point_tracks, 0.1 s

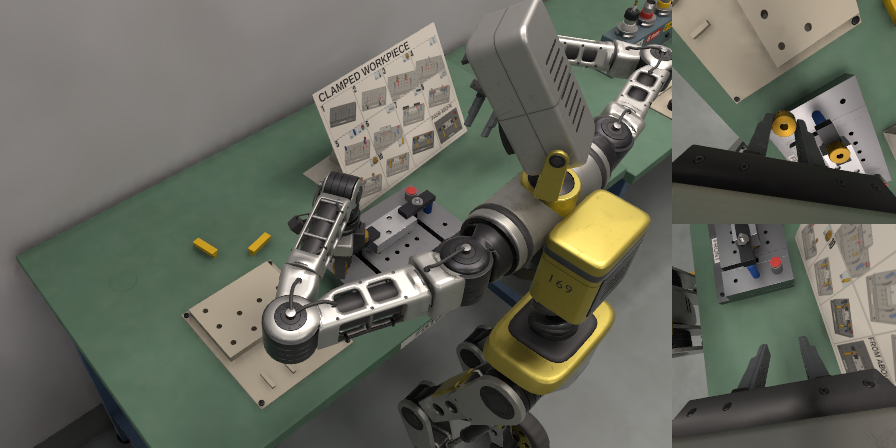R 332 -228 1619, -38 83 41, -65 -56 51, 41. L 10 83 1375, 0 68 73, 7 -73 68, 31. Base. Camera 1185, 1 -68 -74
0: (501.3, 79.1, 1.570)
1: (486.5, 132.2, 1.604)
2: (466.8, 119.5, 1.635)
10: (340.4, 223.5, 1.287)
11: (340.7, 254.8, 1.392)
12: (339.0, 274.6, 1.358)
base: (0.000, 0.000, 0.000)

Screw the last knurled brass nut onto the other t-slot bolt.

0: (501.5, 79.1, 1.570)
1: (486.6, 132.2, 1.604)
2: (466.9, 119.5, 1.635)
10: (357.2, 203.1, 1.302)
11: (356.0, 241.1, 1.397)
12: (355.5, 248.6, 1.384)
